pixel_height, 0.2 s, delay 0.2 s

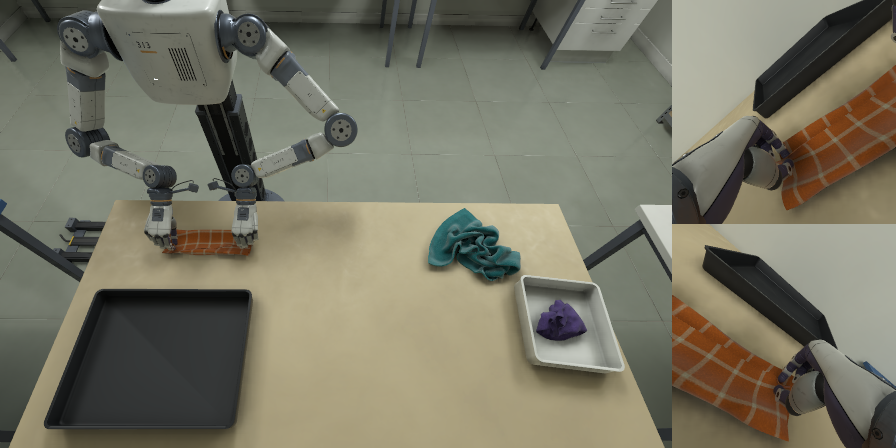R -508 974 538, 0 98 -22, -1 -22 -98, 0, tips 15 37 122, 16 57 124, 6 43 72, -10 40 65, -21 39 58. L -280 974 545, 0 98 -21, 2 21 98, 0, tips 16 -40 122, 17 -55 123, 7 -43 71, -10 -40 64, -21 -40 58. Base. Camera 992, 1 84 54, 100 -2 0

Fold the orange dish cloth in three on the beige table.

R173243018493500501500t501510497i501490496m500500496r500500496l501500496 L244241019493500500500t501491497i501509497m500500495r500500496l501500497 B500500500
